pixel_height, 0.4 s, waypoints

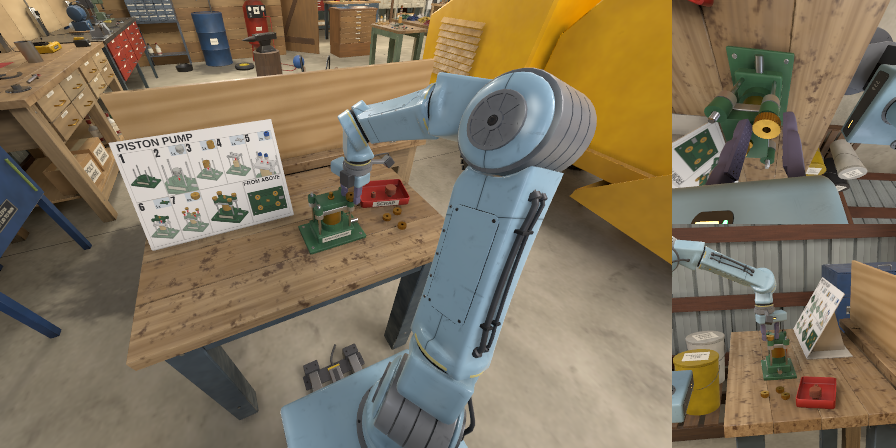R 51 421 542, 1 100 1, 65 0 -76, 37. Base. Camera 573, 0 69 73, 100 0 0

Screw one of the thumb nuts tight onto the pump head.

R356194152499414499500 B500500500
